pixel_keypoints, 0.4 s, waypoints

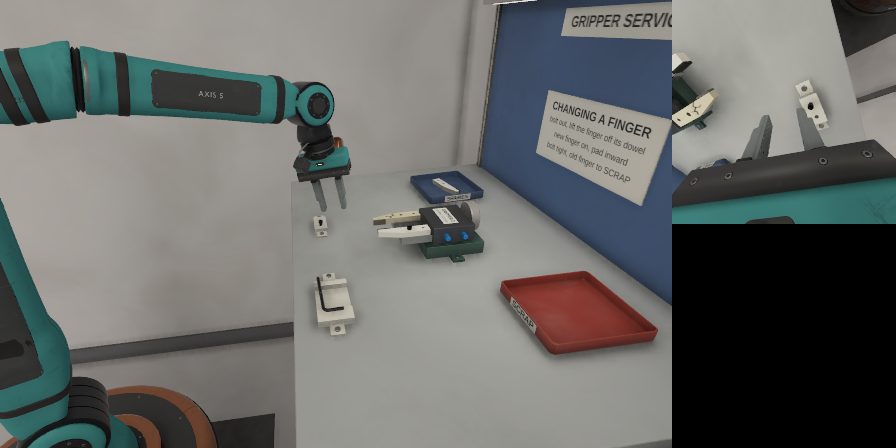R -6 -45 837, 22 85 49, -97 12 23, 36. Base. Camera 1291, -6 -88 -47

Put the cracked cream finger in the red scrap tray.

R494391453531460432516458473 B501500500
